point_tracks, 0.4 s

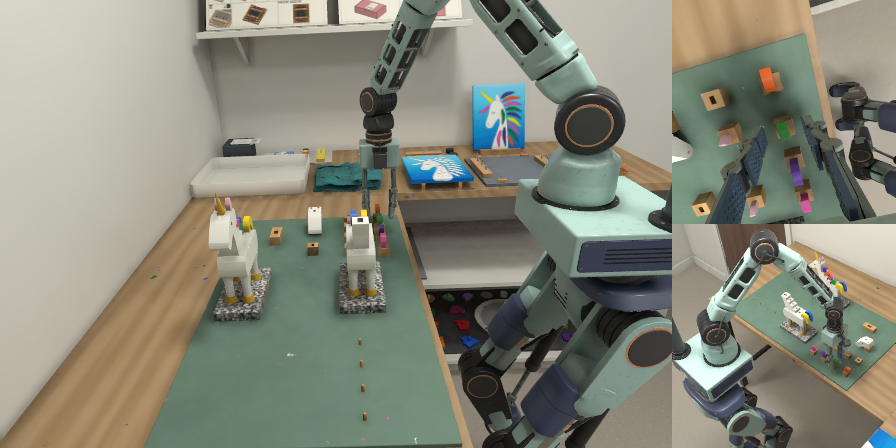R 113 -37 1198, 5 91 42, 100 -4 -3, 47. Base. Camera 547, -4 -91 -42
0: (377.9, 164.5, 1.148)
1: (365.5, 209.3, 1.199)
2: (391.4, 208.3, 1.197)
base: (0.000, 0.000, 0.000)

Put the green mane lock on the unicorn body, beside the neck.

0: (378.0, 166.5, 1.149)
1: (365.4, 211.1, 1.201)
2: (391.3, 210.0, 1.199)
